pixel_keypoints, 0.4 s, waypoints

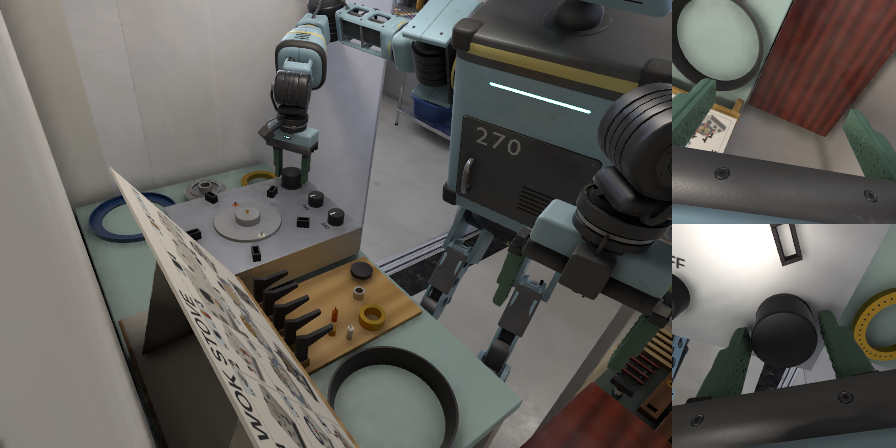R -107 -119 1015, -8 81 59, -92 -29 28, 58. L 232 104 443, -8 80 59, 75 44 -50, 110. Base. Camera 1426, 8 -80 -59

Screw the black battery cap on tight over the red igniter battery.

R456355500460429501450421499 L770511500
